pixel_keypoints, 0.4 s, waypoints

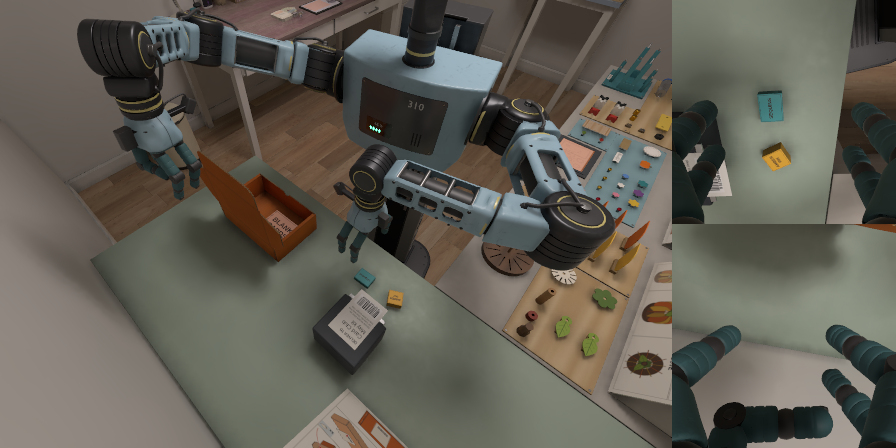R -303 -82 578, -7 68 73, 87 40 -28, 58, tips 19 -37 131, 19 37 131, -19 37 131, -19 20 93. L 65 34 732, 0 59 81, 69 -58 42, 92, tips 18 55 131, 19 -54 131, -19 -54 131, -19 54 131. Base. Camera 752, 0 -59 -81

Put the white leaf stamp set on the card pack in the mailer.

R312343500t500500500i500500500m500500500r500500500 L531471500543498502509543498t500500500i500499500m500499500r500501500 B577512477
